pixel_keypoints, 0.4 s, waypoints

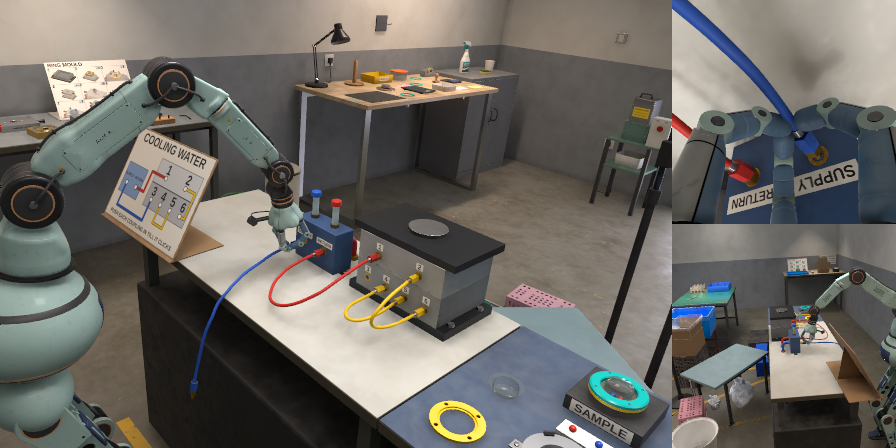R -128 71 1580, 10 85 52, 28 -53 80, 3, tips 0 -1 133, 14 10 132, -8 5 131. Base. Camera 1612, 7 -91 -40

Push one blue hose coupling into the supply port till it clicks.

R449482502453540499456531504t500518484i476484479m519489481 B500500500
